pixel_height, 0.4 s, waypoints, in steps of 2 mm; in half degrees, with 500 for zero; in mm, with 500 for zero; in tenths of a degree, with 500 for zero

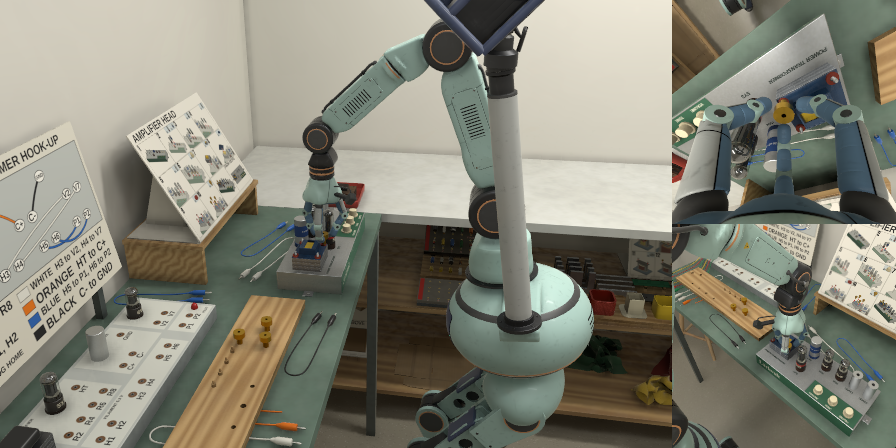R -42 691 1423, 0 100 0, -95 0 -32, 33, tips 0 -24 147, 22 12 146, -22 13 147. Base. Camera 1668, -1 42 91, 100 1 0

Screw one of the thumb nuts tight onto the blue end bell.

R322232489500488500492t500504500i497498500m504498500 B500500500
